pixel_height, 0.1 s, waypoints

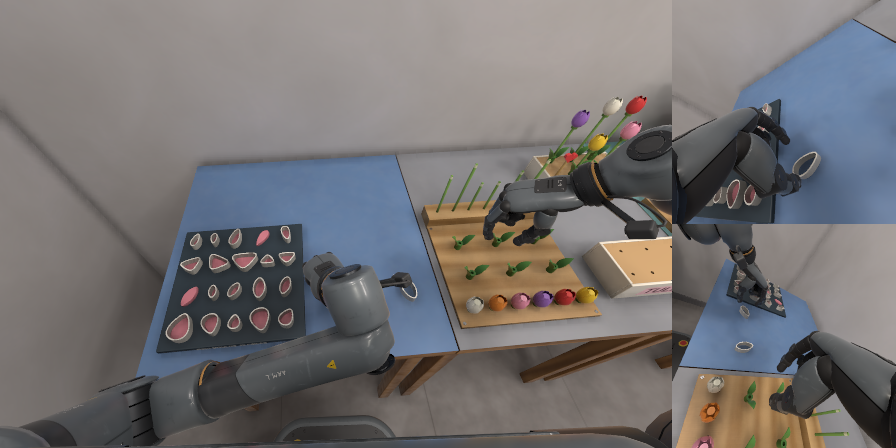R 309 443 320, 0 100 -1, -90 0 43, 19, tips 16 22 124, 26 71 125, 6 44 75, -13 40 67. L -11 555 265, 0 100 1, 46 1 -89, 30, tips 17 -15 124, 26 -78 125, 6 -44 74, -13 -40 66. Base. Head -2 52. Camera 617, 0 79 61, 100 0 0

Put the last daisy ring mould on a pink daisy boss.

R503234174500499500501t500500500i500500500m500500499r500500500 L333291055500500499500t500500500i500500500m500500500r500500500 B500500500 E499500
